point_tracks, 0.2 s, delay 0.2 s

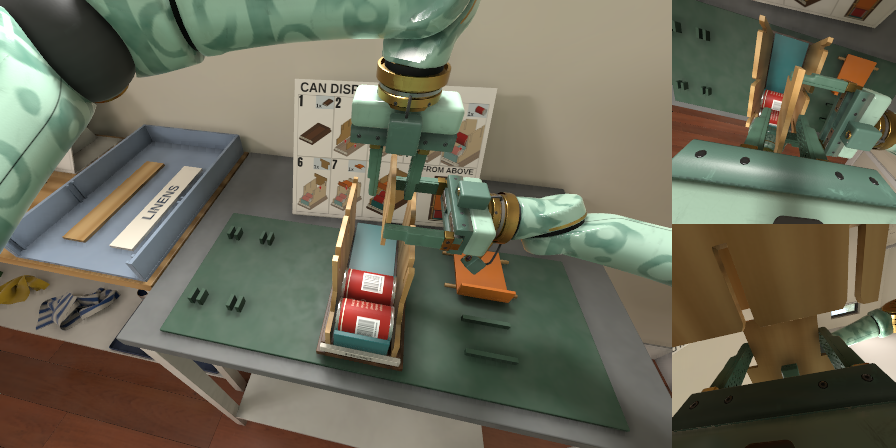R 82 -26 414, -99 -13 11, -17 72 -67, 91. L 74 -50 389, -1 69 73, 98 13 -12, 36. Base. Camera 507, 0 -69 -73
0: (481.4, 214.9, 0.401)
1: (394.4, 180.1, 0.451)
2: (391.8, 233.7, 0.377)
10: (407.1, 95.2, 0.302)
11: (411.6, 188.2, 0.386)
12: (369.5, 183.3, 0.393)
base: (0.000, 0.000, 0.000)

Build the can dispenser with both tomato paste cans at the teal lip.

0: (481.4, 214.9, 0.401)
1: (394.3, 182.1, 0.448)
2: (392.0, 230.8, 0.380)
10: (406.4, 95.7, 0.302)
11: (397.5, 187.0, 0.388)
12: (382.4, 185.2, 0.390)
